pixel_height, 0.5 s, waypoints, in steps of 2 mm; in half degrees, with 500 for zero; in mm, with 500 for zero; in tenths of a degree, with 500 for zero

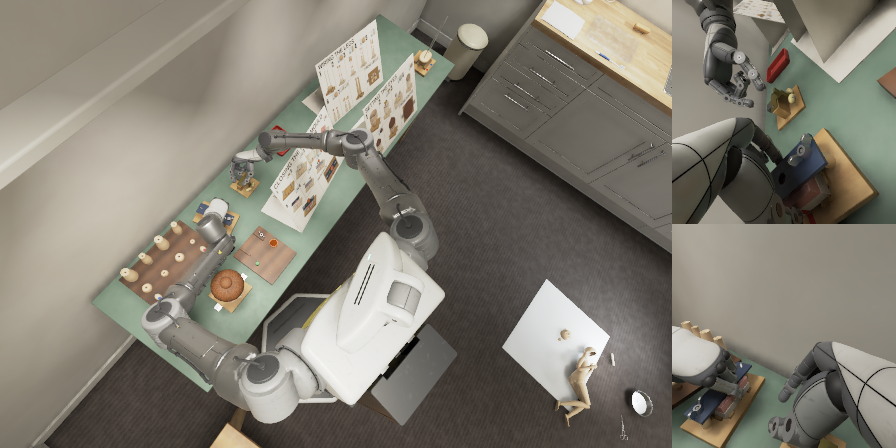R -142 1284 635, -16 80 -58, -96 0 27, 10, tips 15 32 134, 17 69 135, 7 47 80, -11 44 71. L -221 1346 509, -31 94 11, -27 3 -96, 32, tips 13 -17 134, 17 -82 135, 7 -47 72, -11 -44 64. Base. Camera 2151, 18 92 35, 98 -19 0

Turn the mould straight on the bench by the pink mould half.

R238180433500500500501t500500500i500500500m500500500r500500500 L215214402500500500485t502471494i503530492m500499496r500498496 B500500500
